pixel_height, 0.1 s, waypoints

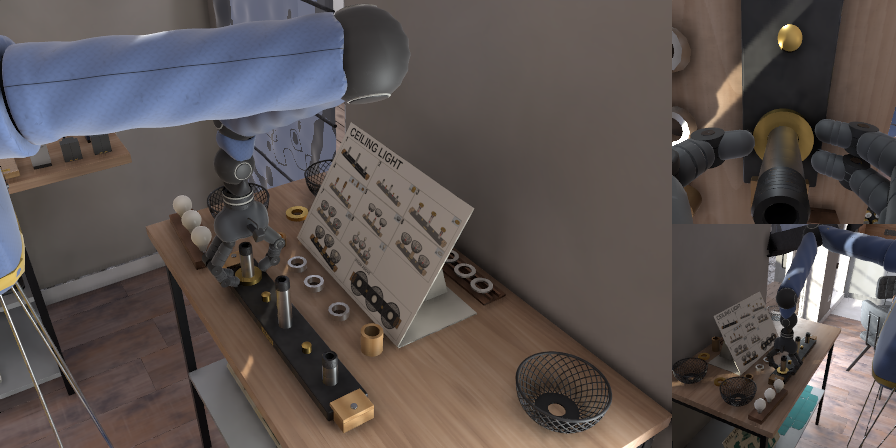R -200 843 1082, 0 100 1, -86 1 -52, 51, tips 0 -37 161, 15 36 163, -15 36 163. Base. Camera 877, -1 55 83, 100 2 0

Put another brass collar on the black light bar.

R247272037501500500501t500500500i500500500m500500500 B500500500
